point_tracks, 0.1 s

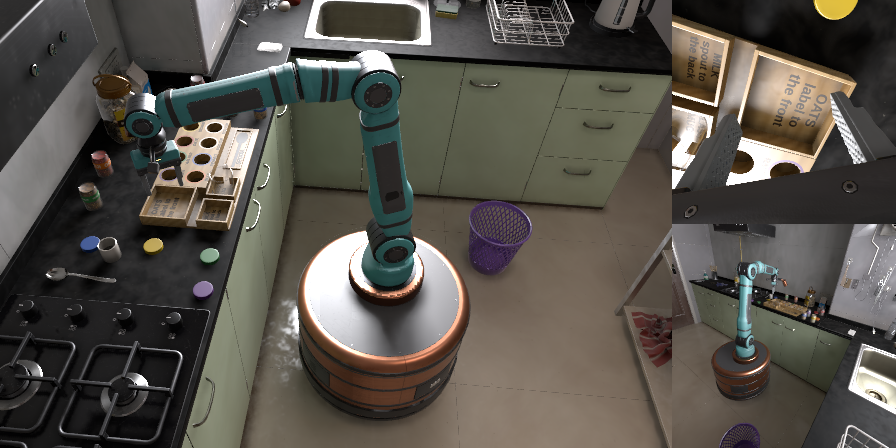R -455 -102 1442, -2 68 73, -89 32 -32, 74. Base. Camera 1953, 2 -68 -73
0: (153.0, 149.2, 1.354)
1: (180.8, 179.3, 1.456)
2: (145.6, 189.8, 1.427)
base: (0.000, 0.000, 0.000)

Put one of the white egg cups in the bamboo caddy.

0: (123.7, 163.7, 1.317)
1: (153.8, 192.5, 1.422)
2: (118.1, 205.7, 1.387)
